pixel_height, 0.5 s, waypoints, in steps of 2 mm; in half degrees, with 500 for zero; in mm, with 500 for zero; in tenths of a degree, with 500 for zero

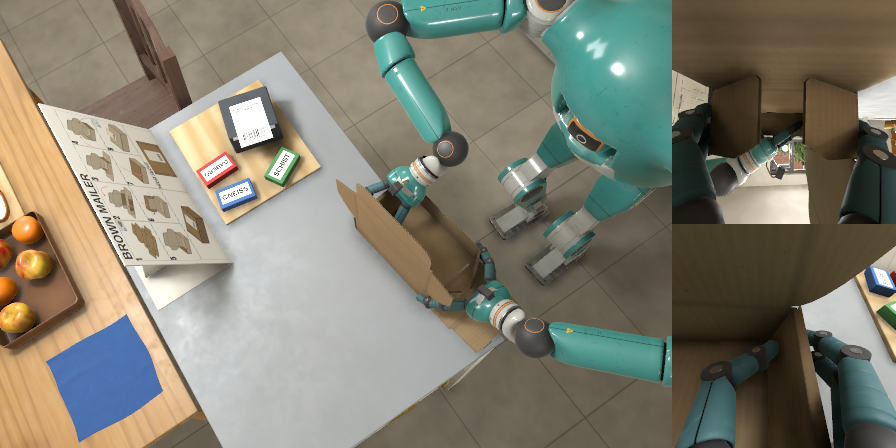R -25 1200 474, -72 57 -39, -59 -21 78, 15, tips 0 -13 142, 12 21 146, -12 17 146. L 143 1200 343, -54 51 67, -79 -2 -62, 126, tips 0 82 140, 12 -81 141, -12 -82 141. Base. Camera 2018, -8 93 36, 100 8 0

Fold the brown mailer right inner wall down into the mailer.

R367217405508500490503t500498500i500502500m500502500 L449273408500500500500t500495503i500509504m500505503 B500500500
